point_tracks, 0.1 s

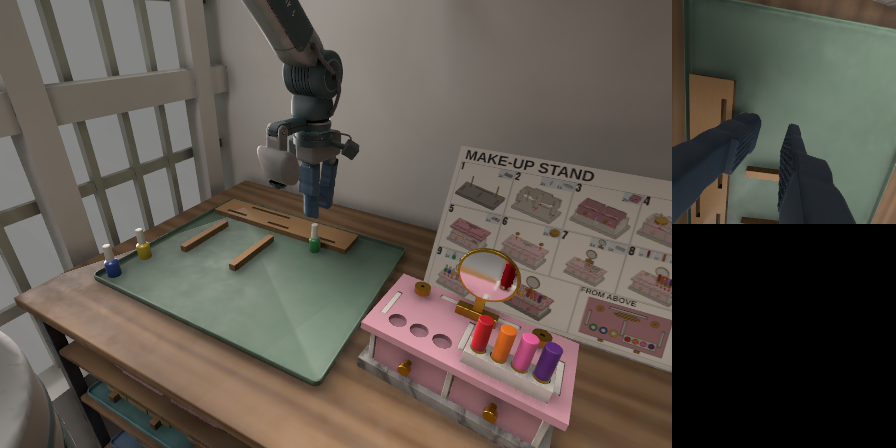R -45 -28 724, -3 88 48, -57 38 -73, 24. Base. Camera 483, 4 -87 -49
0: (312.0, 148.9, 0.667)
1: (318.6, 204.9, 0.740)
2: (304.7, 212.8, 0.709)
base: (0.000, 0.000, 0.000)

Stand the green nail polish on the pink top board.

0: (310.9, 155.7, 0.725)
1: (317.1, 206.6, 0.800)
2: (304.2, 214.1, 0.768)
